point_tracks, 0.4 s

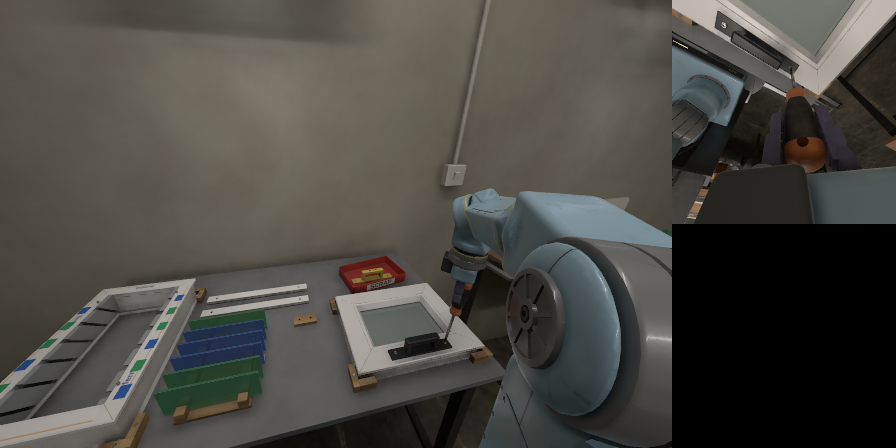R 269 159 498, 0 91 41, 56 -34 76, 31. Camera 558, 0 -92 -40
0: (469.2, 247.7, 0.449)
1: (454.5, 301.5, 0.479)
2: (457.8, 288.2, 0.517)

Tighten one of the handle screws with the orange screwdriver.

0: (464.3, 246.7, 0.458)
1: (449.0, 294.5, 0.502)
2: (455.0, 291.7, 0.510)
